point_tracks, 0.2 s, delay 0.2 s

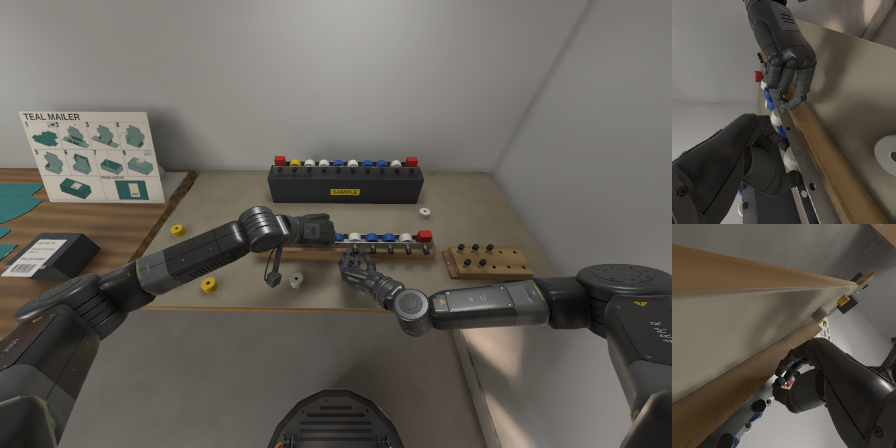R 56 80 640, -3 -69 72, -91 31 26, 12, tips 15 33 124, 23 61 125, 5 60 125, -10 43 56, -22 42 51. L -43 35 658, -1 5 100, -100 0 -1, 22, tips 15 -20 125, 15 -70 125, 6 -45 63, -10 -42 57, -22 -41 52. Base. Head 0 45. Camera 586, 0 -68 -73
0: (360.3, 293.1, 0.553)
1: (361.3, 251.1, 0.636)
2: (350.1, 254.4, 0.644)
3: (0.015, 0.033, 0.124)
4: (0.023, 0.061, 0.125)
5: (0.005, 0.060, 0.125)
6: (-0.010, 0.043, 0.056)
7: (-0.022, 0.042, 0.051)
10: (316.5, 235.9, 0.538)
11: (311.9, 235.7, 0.657)
12: (327.2, 235.6, 0.658)
13: (0.015, -0.020, 0.125)
14: (0.015, -0.070, 0.125)
15: (0.006, -0.045, 0.063)
16: (-0.010, -0.042, 0.057)
17: (-0.022, -0.041, 0.052)
base: (0.000, 0.000, 0.000)
head: (-0.001, 0.783)

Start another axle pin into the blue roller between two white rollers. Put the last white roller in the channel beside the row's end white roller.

0: (361.6, 305.2, 0.531)
1: (365.9, 259.8, 0.613)
2: (348.9, 264.4, 0.625)
3: (0.015, 0.027, 0.124)
4: (0.023, 0.069, 0.125)
5: (0.007, 0.068, 0.125)
6: (-0.010, 0.041, 0.062)
7: (-0.021, 0.040, 0.056)
10: (313.5, 225.0, 0.517)
11: (307.7, 232.0, 0.636)
12: (328.2, 229.3, 0.636)
13: (0.015, -0.012, 0.125)
14: (0.015, -0.081, 0.125)
15: (0.006, -0.044, 0.072)
16: (-0.010, -0.040, 0.062)
17: (-0.021, -0.039, 0.058)
